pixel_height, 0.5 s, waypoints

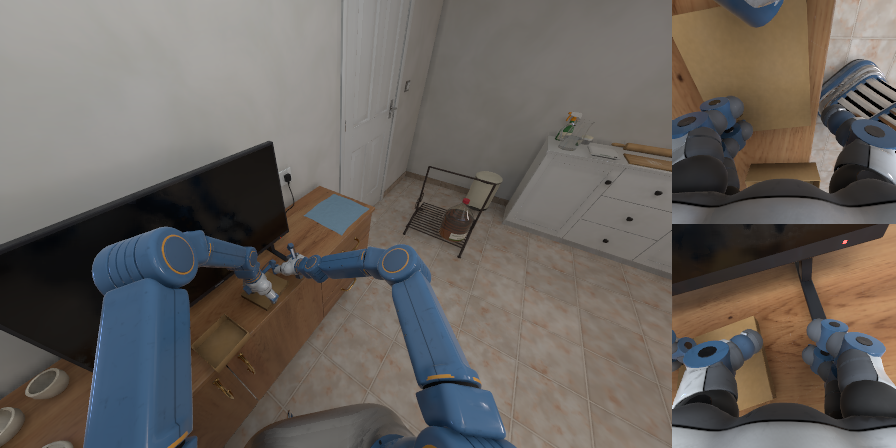R -206 707 579, -67 53 52, 70 22 67, 40, tips 0 -32 116, 15 30 117, -15 30 117. L -263 717 456, 6 99 12, 85 1 -53, 71, tips 0 48 116, 15 -47 117, -14 -44 117. Camera 777, 0 65 76, 100 0 0

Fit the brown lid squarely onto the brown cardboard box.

R273268066500500500501t500500500i500501500m500501500 L245302054496475501501t500500500i500500500m499498500
